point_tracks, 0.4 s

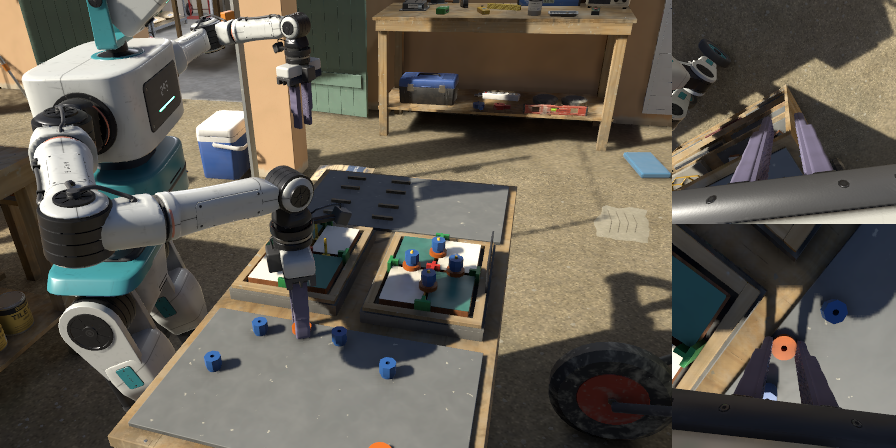R -61 173 1013, 5 88 48, 21 46 -86, 31. L -92 -285 1628, 5 88 48, 63 -40 66, 29. Camera 659, -4 -87 -48
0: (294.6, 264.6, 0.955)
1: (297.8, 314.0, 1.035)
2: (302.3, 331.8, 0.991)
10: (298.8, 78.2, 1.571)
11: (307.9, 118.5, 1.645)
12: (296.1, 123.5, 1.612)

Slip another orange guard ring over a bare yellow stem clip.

0: (295.8, 241.2, 0.954)
1: (300.3, 297.4, 1.021)
2: (302.1, 304.2, 1.003)
